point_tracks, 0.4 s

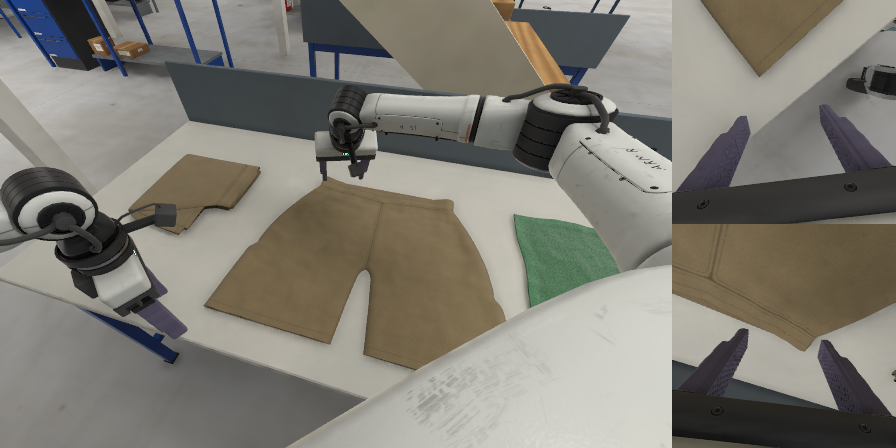R 18 -131 722, -2 26 97, -100 4 -3, 84. L -296 150 477, 0 66 75, 66 56 -50, 84. Base. Head -26 49. Camera 1364, 0 -66 -75
0: (344.1, 150.1, 0.606)
1: (361.4, 172.6, 0.724)
2: (322.2, 174.2, 0.721)
10: (126.8, 272.7, 0.387)
11: (177.2, 331.4, 0.451)
12: (156.1, 288.6, 0.503)
base: (0.000, 0.000, 0.000)
head: (-0.451, 0.851)

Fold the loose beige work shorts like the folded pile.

0: (336.1, 153.3, 0.638)
1: (352.3, 172.5, 0.755)
2: (320.2, 172.7, 0.756)
10: (154.2, 266.5, 0.420)
11: (200.9, 314.5, 0.494)
12: (172.4, 288.3, 0.528)
head: (-0.449, 0.852)
